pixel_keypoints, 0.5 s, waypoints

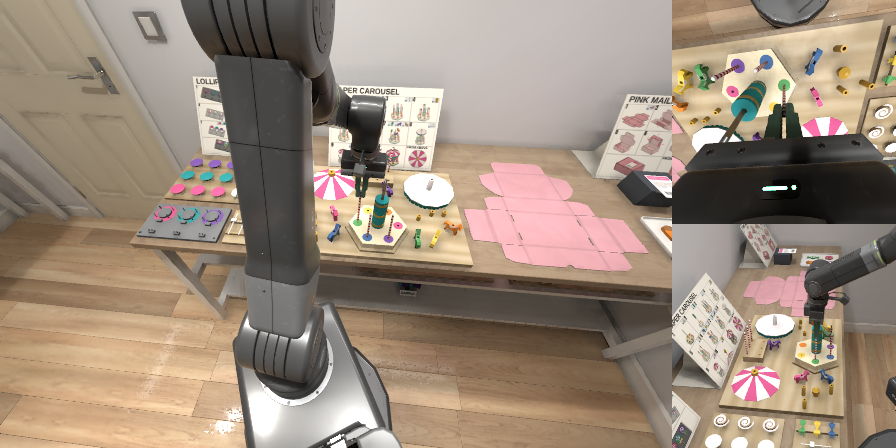R 69 -89 729, 0 64 77, -99 -10 8, 5. Camera 685, 0 -64 -77

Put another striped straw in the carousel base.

R527402508529455507517454508
